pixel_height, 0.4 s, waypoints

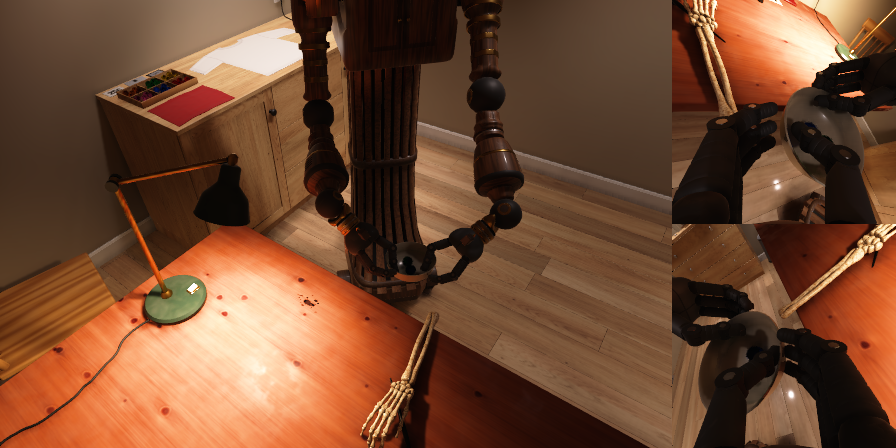R 90 867 795, 64 56 -53, -75 32 -58, 0, tips 0 -9 144, 23 2 144, 0 6 146, -23 3 145. L 190 866 784, -80 50 -32, -53 -36 77, 16, tips 0 17 145, 23 -16 147, 0 -16 146, -23 -16 147. Camera 955, -4 66 75, 100 6 0

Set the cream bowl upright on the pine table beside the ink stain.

R389269088501501500500t500521488i500494497m500484492r500489494 L445257132500500500520t500513500i500488500m500488500r500488500
